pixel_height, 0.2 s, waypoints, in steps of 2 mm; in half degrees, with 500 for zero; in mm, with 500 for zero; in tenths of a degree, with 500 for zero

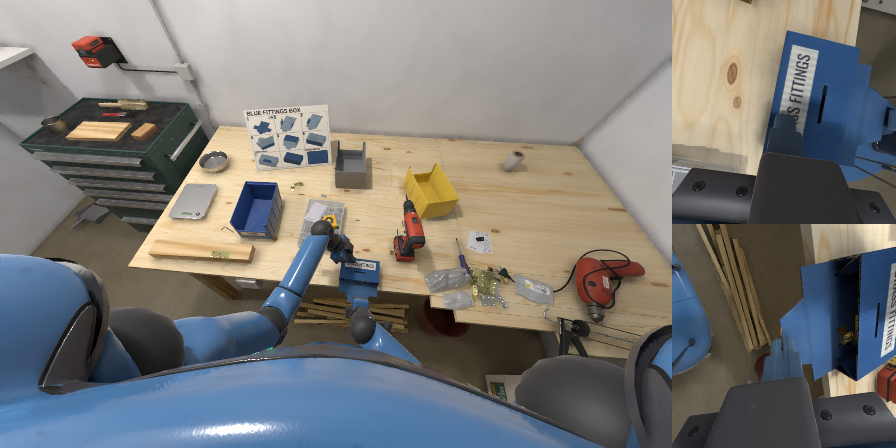R 78 856 211, 1 87 49, 12 -49 86, 1. L 62 818 376, 48 88 -5, -11 1 -99, 0. Base. Camera 1685, 0 83 56, 100 0 0

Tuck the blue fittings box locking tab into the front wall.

R356303416484501502499 L350260431500500501503 B500500500
